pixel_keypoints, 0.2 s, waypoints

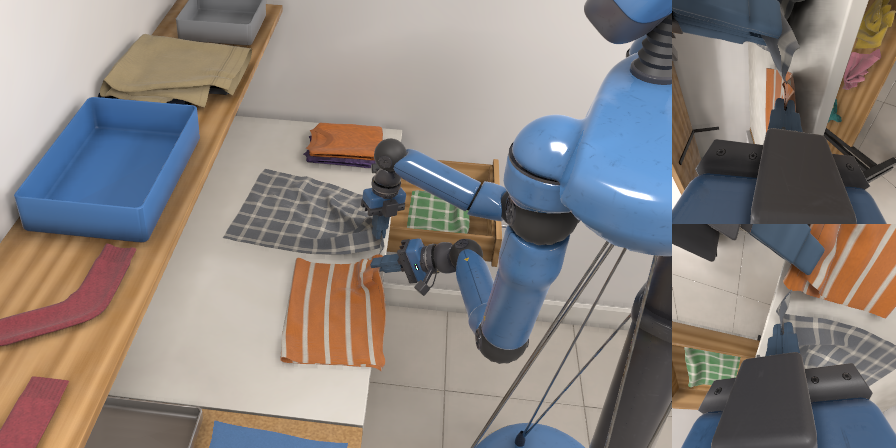R 106 20 2006, -9 80 59, -92 17 -36, 3. L 100 98 1951, -88 12 46, 36 80 48, 3. Base. Camera 2083, 2 -79 -62

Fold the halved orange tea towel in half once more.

R548455497544513496539516498 L586551502541563501539555503 B500500500
